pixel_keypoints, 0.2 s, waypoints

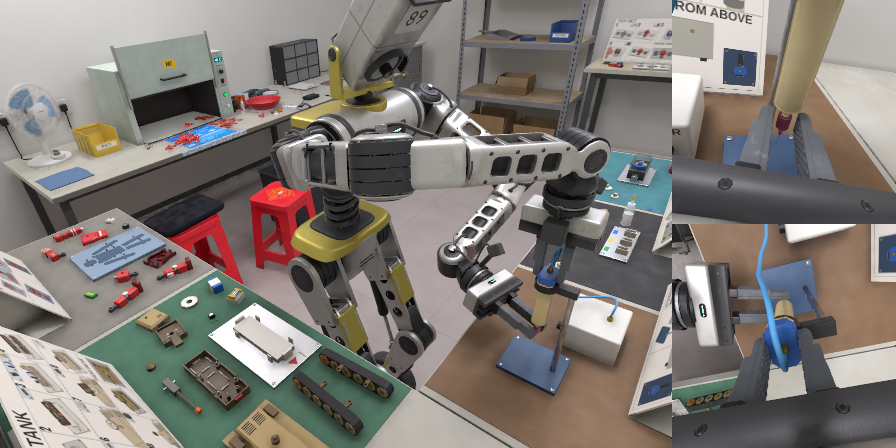R 359 78 693, 7 86 51, 75 29 -60, 27. L 365 191 764, 55 54 -64, -84 33 -44, 21. Base. Camera 669, -8 -86 -51

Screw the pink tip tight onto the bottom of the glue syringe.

R726476501705566489717572512 L659583513687657507706647495 B500500500
